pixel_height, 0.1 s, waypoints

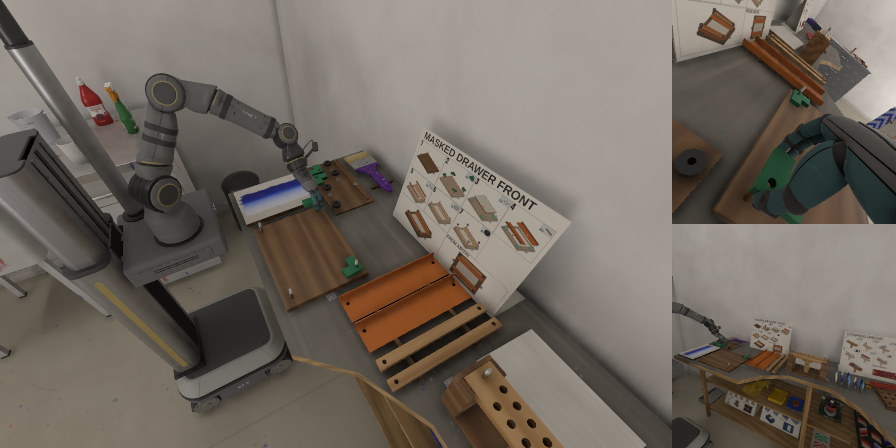R -94 626 732, 14 99 5, 37 0 -93, 48, tips 13 9 105, 17 69 105, 3 69 105. Base. Camera 703, -4 71 71, 100 5 0

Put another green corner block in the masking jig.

R316201073500500500486t501520497i500487498m500493499 B500500500
